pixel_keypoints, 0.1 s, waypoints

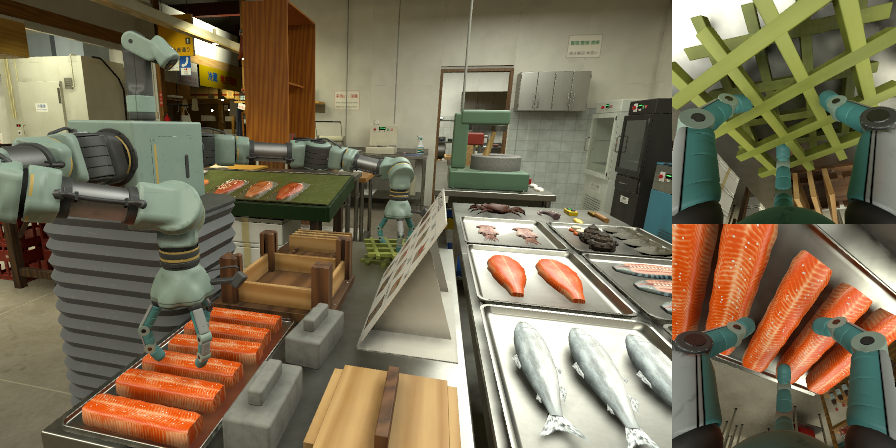R -249 209 680, -2 97 24, -24 23 -94, 70, tips 0 -44 147, 37 21 147, -37 21 147. L 200 66 1339, -1 97 24, 1 24 -97, 76, tips 0 50 147, 38 -24 146, -38 -23 146. Base. Camera 427, 1 -97 -24

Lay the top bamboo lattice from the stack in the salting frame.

R346584500367663503334707496t500500500i500500500m500500500 L557447480556506485553497476t500488499i493508499m507507499 B501500501
